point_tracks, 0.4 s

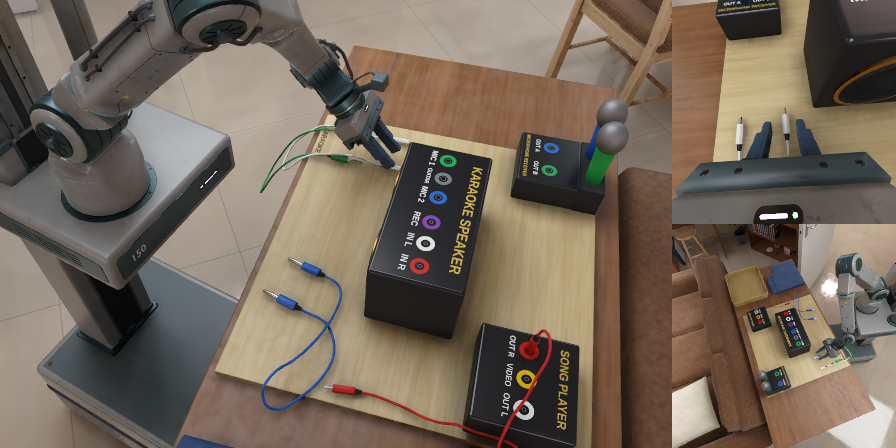R 102 -131 1134, 62 63 47, -30 74 -61, 34. Base. Camera 845, 0 -63 -77
0: (350.5, 106.8, 1.078)
1: (392.7, 143.8, 1.151)
2: (385.8, 163.0, 1.118)
base: (0.000, 0.000, 0.000)

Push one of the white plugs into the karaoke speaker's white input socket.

0: (351.0, 108.5, 1.080)
1: (393.1, 145.2, 1.153)
2: (386.1, 164.4, 1.120)
